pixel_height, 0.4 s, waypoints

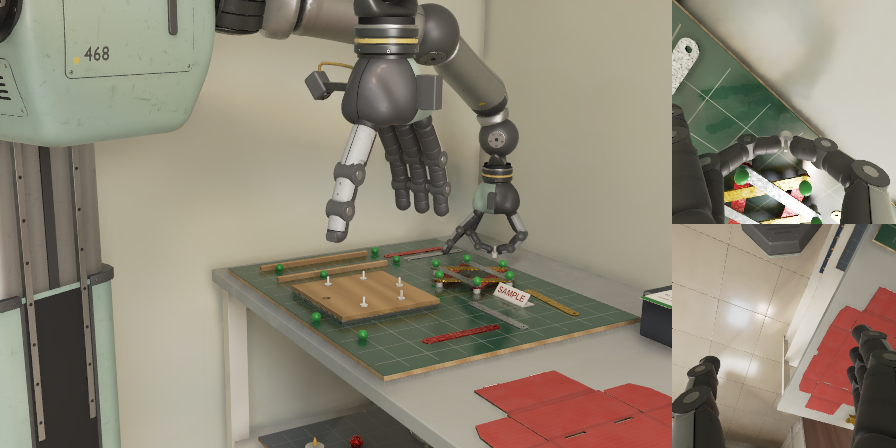R 46 179 795, 0 100 0, 59 0 81, 126, tips 0 -75 145, 23 74 147, 0 74 147, -23 74 147. L 317 453 1624, 1 100 0, 93 0 -37, 7, tips 0 14 129, 23 -96 135, 0 -10 131, -23 -93 137. Base. Camera 487, 0 24 97, 100 0 0

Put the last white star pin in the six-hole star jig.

R382209308500500500500 L479246053500500500493t500497498i500499499m500503498r500502502 B500500500
